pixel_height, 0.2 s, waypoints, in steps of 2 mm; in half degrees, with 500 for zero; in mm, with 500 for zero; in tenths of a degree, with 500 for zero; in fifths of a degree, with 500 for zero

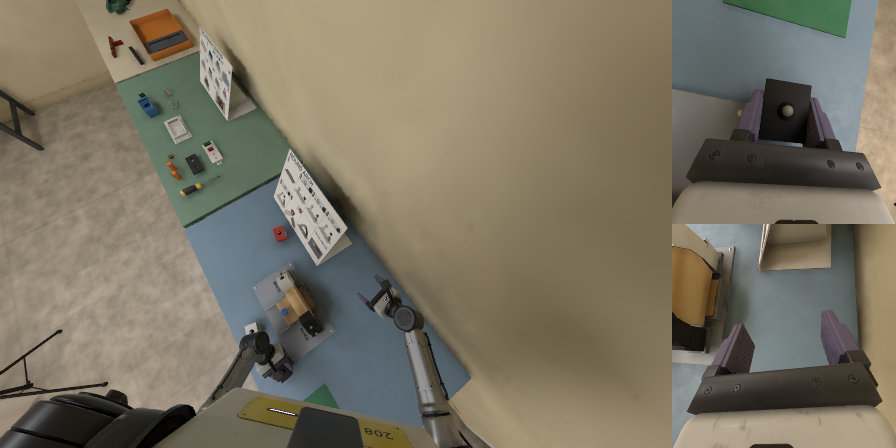R 125 844 87, -57 58 59, 72 0 69, 80. L -195 972 -192, 46 68 -57, -78 1 -62, 45. Base. Head 10 68. Camera 1804, 0 93 37, 100 0 0

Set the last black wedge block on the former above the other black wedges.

R369288480 L280371442500500500490 B500500500 E500499
